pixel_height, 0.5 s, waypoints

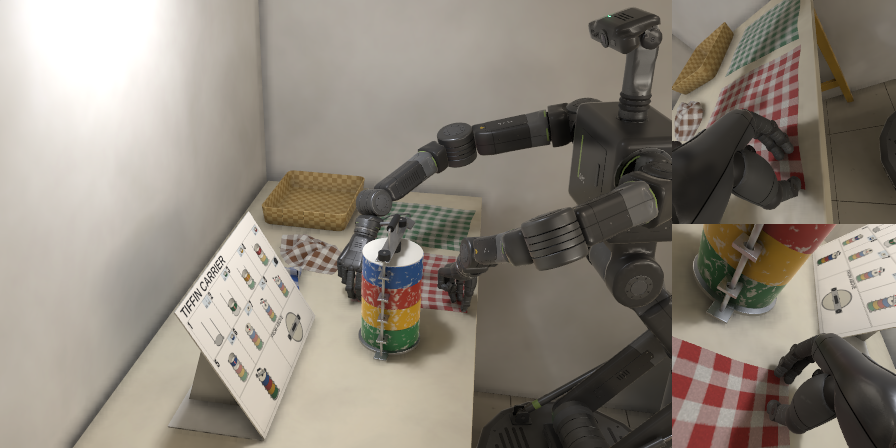R 61 940 1533, 0 100 -1, -45 -1 -89, 28, tips 15 25 124, 24 68 125, 6 67 125, -10 40 66, -21 39 59. L 300 939 1484, 0 100 1, 24 1 -97, 28, tips 15 -25 124, 23 -68 125, 6 -67 125, -10 -40 66, -21 -39 60. Base. Camera 954, 0 44 90, 100 0 0

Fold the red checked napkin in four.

R360290012499500500487t500506500i500493500m500492500r500500500l500500500 L459301012501500500485t500492500i500507500m500510500r500500500l501500500 B499500500
